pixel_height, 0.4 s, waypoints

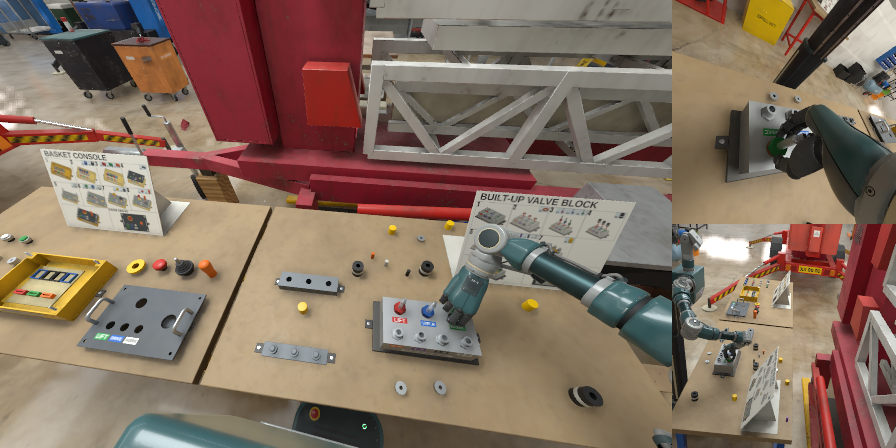R 319 608 211, 2 100 -2, -60 0 -80, 20, tips 13 28 124, 24 65 125, 6 62 123, -10 40 63, -21 39 58. Base. Camera 698, 0 76 65, 100 0 0

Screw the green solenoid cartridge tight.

R456312090500601502484t507525491i498487496m499493497r500500495l501500497 B500500500
